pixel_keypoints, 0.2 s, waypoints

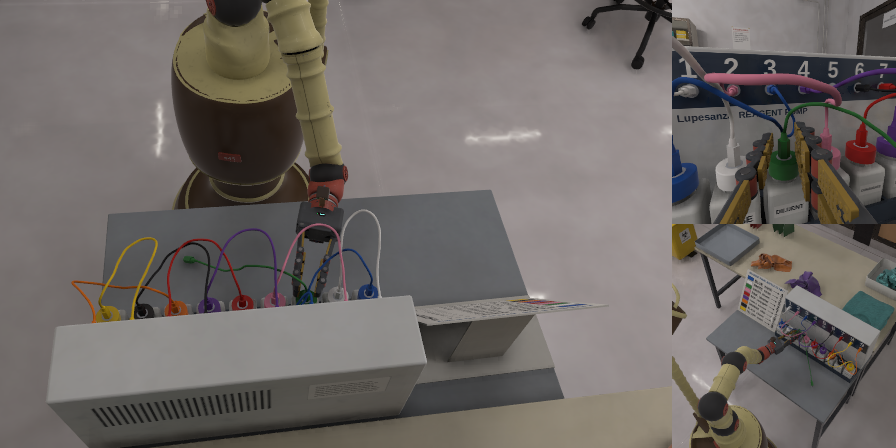R -53 117 1180, -13 81 -57, -98 -18 -2, 27. Base. Camera 1904, 8 -56 -82

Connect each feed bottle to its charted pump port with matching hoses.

R482487516485563516461556517 B500500500
